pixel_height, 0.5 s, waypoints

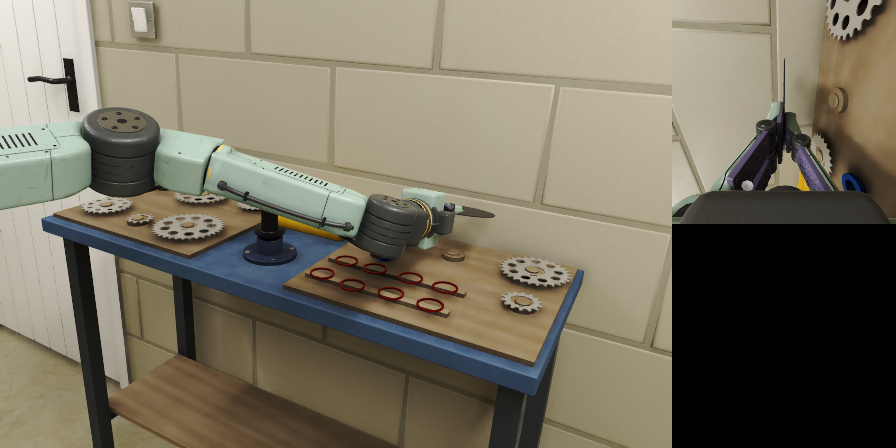R 198 310 912, 50 20 84, -10 98 -17, 0. Base. Camera 424, 1 35 94, 100 -3 0

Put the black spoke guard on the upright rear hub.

R331179163515500491499 B500500500
